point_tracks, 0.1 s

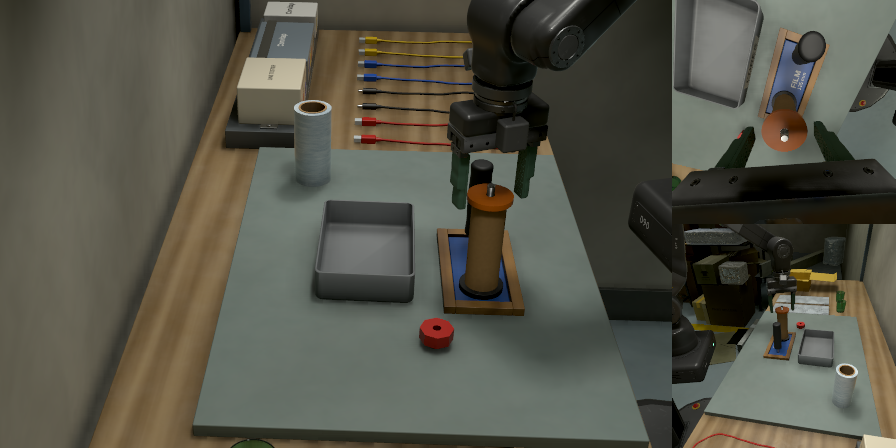R 193 -39 1193, -1 85 52, 94 -17 29, 76. Camera 755, 1 -85 -52
0: (499.3, 103.6, 1.131)
1: (455.0, 198.2, 1.179)
2: (524.0, 185.9, 1.207)

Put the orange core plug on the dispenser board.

0: (499.2, 104.1, 1.131)
1: (469.6, 196.0, 1.185)
2: (509.8, 188.8, 1.202)
